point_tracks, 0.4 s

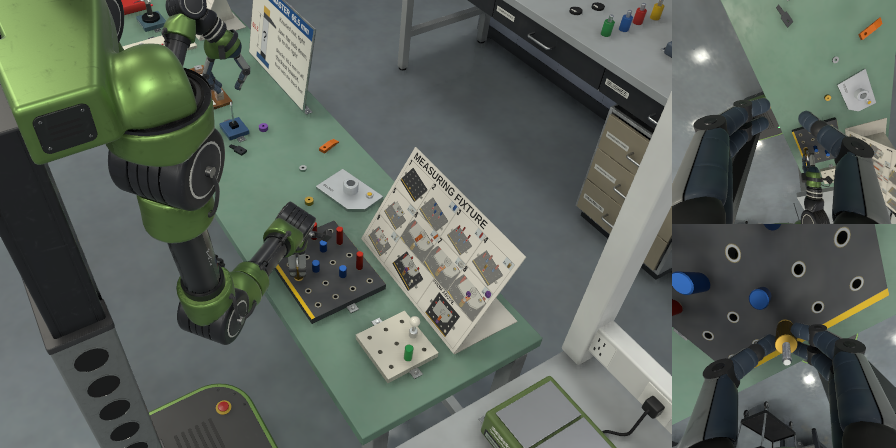R -95 104 1704, 0 70 71, 4 71 -70, 14, tips 0 -16 145, 12 16 147, -12 15 146. L -276 -356 1742, 0 69 72, 100 -6 6, 32, tips 0 25 146, 12 -24 147, -12 -24 146. Base. Camera 1367, 0 -69 -72
0: (295.2, 231.5, 1.618)
1: (297.0, 259.5, 1.716)
2: (297.1, 269.9, 1.692)
3: (0.000, -0.016, 0.145)
4: (0.012, 0.016, 0.147)
5: (-0.012, 0.015, 0.146)
10: (221.2, 42.5, 1.655)
11: (237.1, 83.4, 1.744)
12: (216.6, 84.3, 1.741)
13: (0.000, 0.025, 0.146)
14: (0.012, -0.024, 0.147)
15: (-0.012, -0.024, 0.146)
base: (0.000, 0.000, 0.000)

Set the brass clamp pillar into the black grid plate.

0: (294.6, 232.0, 1.618)
1: (290.1, 261.3, 1.713)
2: (303.7, 268.8, 1.695)
3: (0.000, -0.020, 0.145)
4: (0.012, 0.020, 0.146)
5: (-0.012, 0.019, 0.146)
10: (221.4, 42.5, 1.656)
11: (237.2, 83.4, 1.744)
12: (216.8, 84.4, 1.741)
14: (0.012, -0.023, 0.147)
